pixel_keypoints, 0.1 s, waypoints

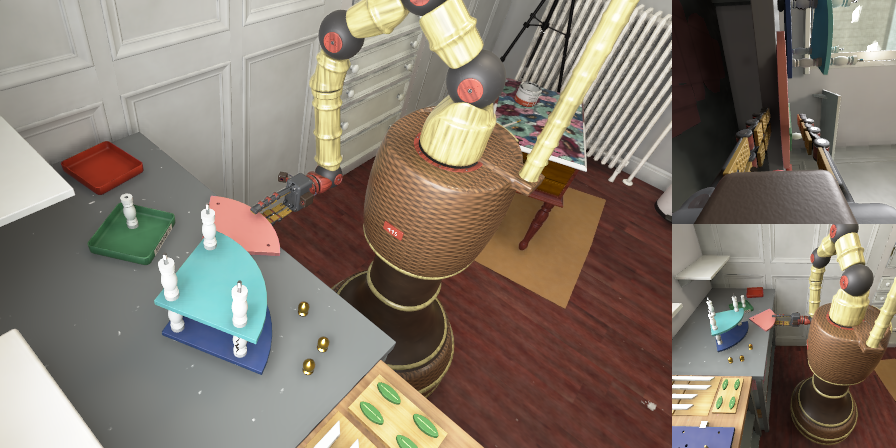R -204 -21 1214, -66 46 -60, 14 -71 -69, 44. Base. Camera 1628, 14 -70 -70

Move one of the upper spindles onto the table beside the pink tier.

R457456505425496505426470505
